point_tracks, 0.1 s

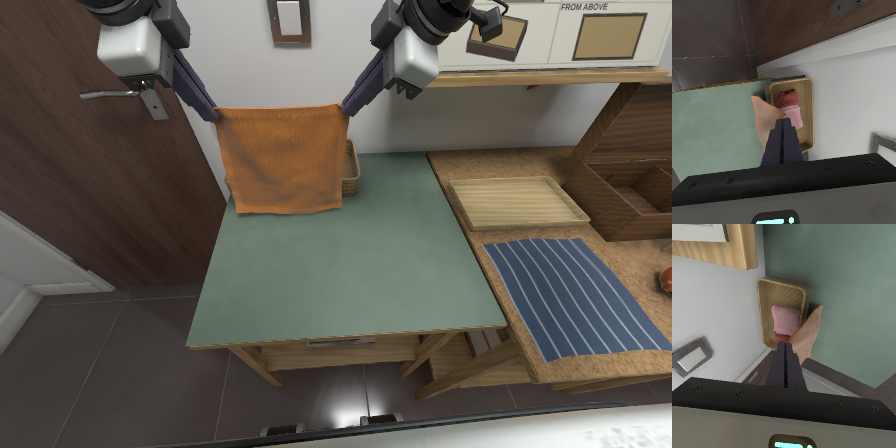R 26 -205 438, -46 19 87, -3 97 -22, 2. L -214 -190 424, 4 23 97, -10 -97 23, 3. Base. Head -5 50. Camera 1274, 0 -64 -77
0: (396.4, 50.8, 0.334)
1: (350.0, 99.0, 0.441)
2: (349.8, 110.2, 0.436)
10: (154.6, 43.2, 0.307)
11: (207.4, 103.5, 0.426)
12: (207.1, 115.2, 0.421)
base: (0.000, 0.000, 0.000)
head: (-0.088, 0.874)

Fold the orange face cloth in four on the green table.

0: (396.2, 50.7, 0.334)
1: (349.9, 99.5, 0.441)
2: (349.7, 109.5, 0.436)
10: (154.5, 43.2, 0.307)
11: (207.3, 104.0, 0.426)
12: (207.1, 114.5, 0.421)
